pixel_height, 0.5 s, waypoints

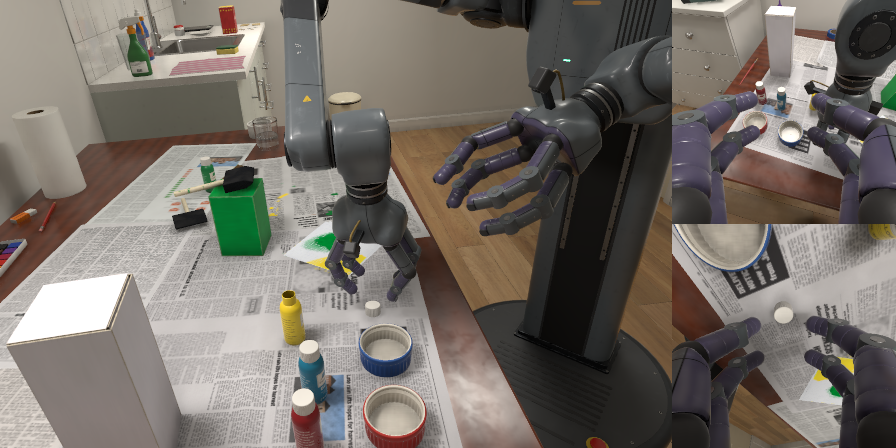R 34 478 641, 5 99 15, -94 0 34, 50, tips 22 -34 176, 22 35 176, -22 35 176, -22 -35 176. L 149 278 532, -84 46 -27, -30 2 95, 60, tips 22 40 176, 22 -39 176, -22 -39 176, -22 39 176. Camera 536, -3 49 87, 100 7 0

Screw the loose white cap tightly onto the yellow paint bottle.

R374283047496500501490t500505500i500495500m500495500r500505500 L468198258500502499501t500500500i500500500m500500500r500500500
